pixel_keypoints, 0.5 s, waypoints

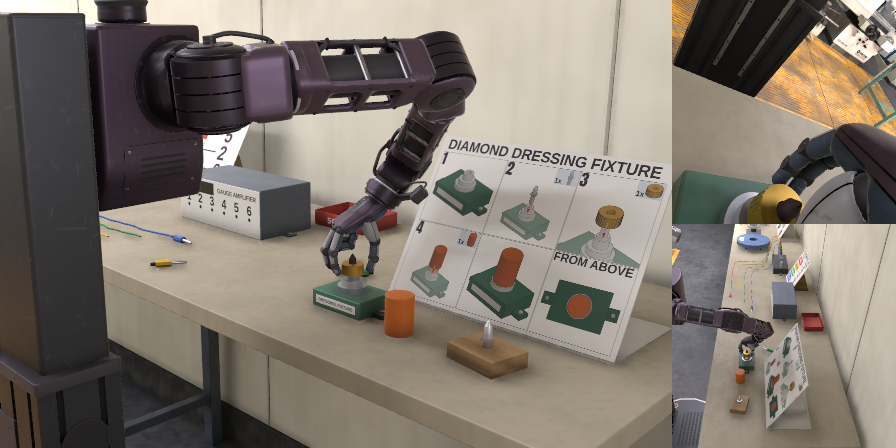R 29 71 1329, 0 97 23, -97 5 -22, 43, tips 13 12 104, 20 67 105, 5 67 105, -8 34 55, -18 33 50. Base. Camera 1322, 0 -97 -25

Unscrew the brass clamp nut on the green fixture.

R518455498532567478500556520t500500500i500501500m500501501r500500500l500500500 B500500500
